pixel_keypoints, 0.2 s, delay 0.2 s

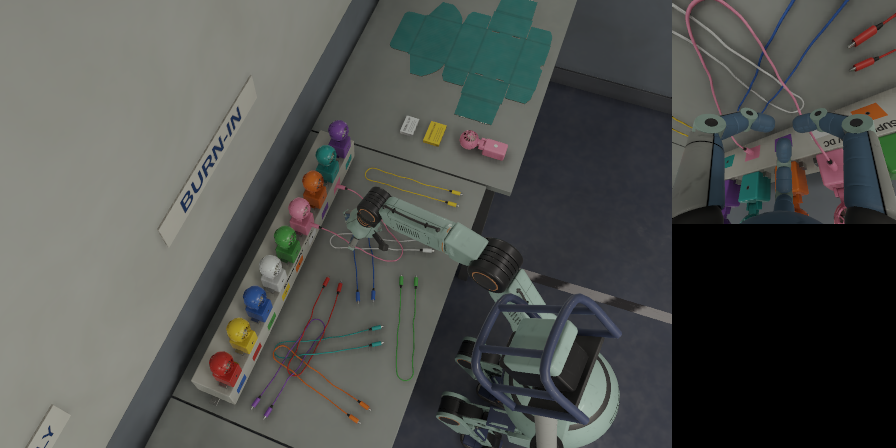R 59 29 1981, -17 31 94, -98 6 -20, 23, tips 0 -20 133, 17 10 133, -17 10 132. Base. Camera 1868, -4 -47 -88

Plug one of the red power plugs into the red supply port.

R521514491524525493508535493t500500500i501500500m500500500 B500500500
